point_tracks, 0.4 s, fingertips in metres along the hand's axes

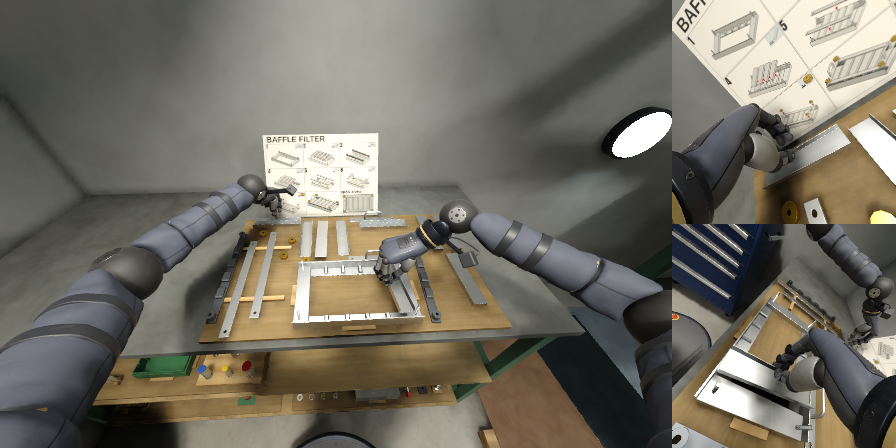R 132 140 567, -12 79 60, -99 -7 -11, 0, tips 16 40 124, 25 50 126, 9 52 125, -10 43 56, -22 41 51. L -215 -42 809, -1 67 74, 4 74 -67, 12, tips 15 -33 125, 24 -60 125, 6 -60 125, -10 -40 66, -22 -39 60. Base. Camera 1399, 0 -76 -65
0: (401.4, 243.5, 0.495)
1: (391.1, 278.4, 0.568)
2: (383.5, 278.1, 0.566)
3 thumb: (0.016, 0.040, 0.124)
4 index: (0.025, 0.050, 0.126)
5 middle: (0.009, 0.052, 0.125)
6 ring: (-0.010, 0.043, 0.056)
7 little: (-0.022, 0.041, 0.051)
10: (268.4, 184.8, 0.721)
11: (274.9, 214.4, 0.799)
12: (276.1, 208.2, 0.820)
13 thumb: (0.015, -0.033, 0.125)
14 index: (0.024, -0.060, 0.125)
15 middle: (0.006, -0.060, 0.125)
16 ring: (-0.010, -0.040, 0.066)
17 little: (-0.022, -0.039, 0.060)
base: (0.000, 0.000, 0.000)

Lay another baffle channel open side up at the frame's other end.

0: (399.6, 244.3, 0.493)
1: (390.9, 278.3, 0.569)
2: (383.2, 278.0, 0.567)
3 thumb: (0.018, 0.068, 0.110)
4 index: (0.020, 0.038, 0.120)
5 middle: (0.005, 0.040, 0.117)
6 ring: (-0.011, 0.043, 0.056)
7 little: (-0.021, 0.041, 0.051)
10: (268.6, 186.0, 0.724)
11: (275.1, 215.4, 0.802)
12: (276.3, 209.2, 0.823)
13 thumb: (0.015, -0.033, 0.124)
17 little: (-0.021, -0.039, 0.060)
